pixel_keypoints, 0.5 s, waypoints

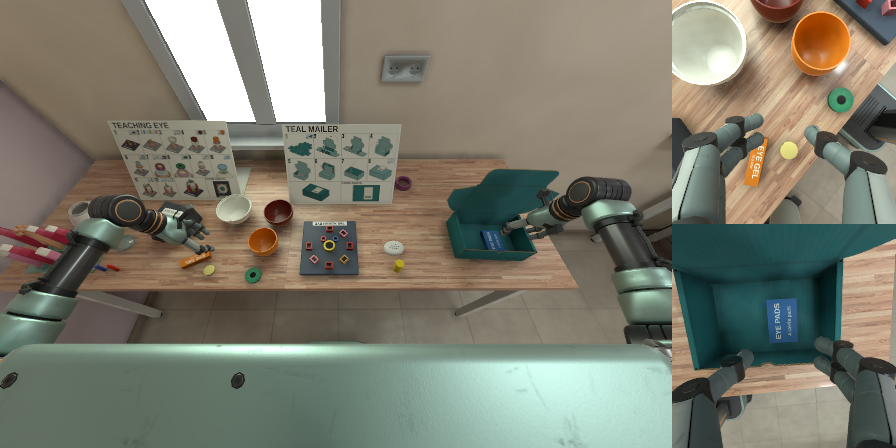R 570 28 700, 2 40 92, 100 4 -4, 66, tips 0 -42 145, 12 41 147, -12 41 147. L -401 53 689, 28 35 89, 61 66 -45, 44, tips 0 31 145, 12 -30 146, -12 -29 147. Base. Head 0 57. Camera 738, 0 -54 -84

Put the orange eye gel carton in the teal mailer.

R713487500664511501696512500t500500500i500500500m500500500 L311503509346539508343519503t500500500i500500500m500500500 B500500500
